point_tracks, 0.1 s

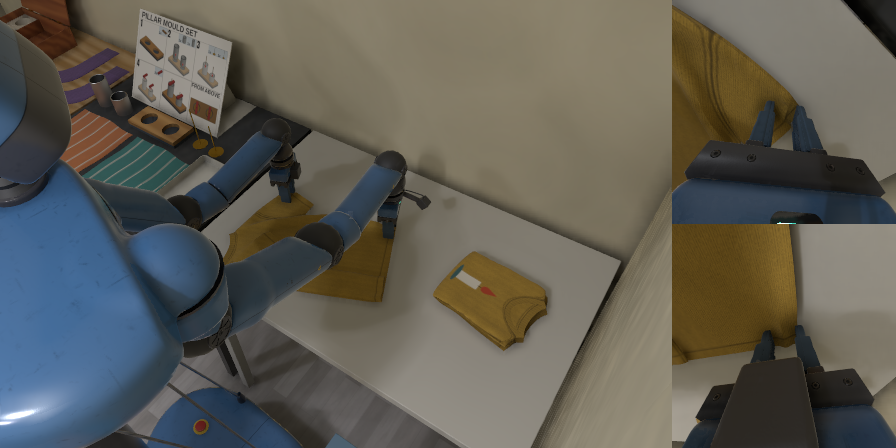R 142 12 1460, 7 66 75, 23 -74 63, 32. L -137 -86 1569, 7 65 76, 23 -75 62, 28. Base. Camera 1129, -6 -66 -75
0: (389.1, 195.9, 1.370)
1: (387.1, 234.7, 1.444)
2: (390.4, 220.1, 1.476)
10: (281.0, 161.8, 1.478)
11: (289.4, 186.8, 1.584)
12: (284.6, 198.8, 1.554)
base: (0.000, 0.000, 0.000)

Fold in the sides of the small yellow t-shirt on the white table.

0: (389.1, 197.7, 1.372)
1: (387.4, 235.0, 1.449)
2: (390.1, 223.2, 1.475)
10: (281.5, 163.2, 1.481)
11: (289.2, 188.9, 1.585)
12: (284.9, 199.4, 1.559)
base: (0.000, 0.000, 0.001)
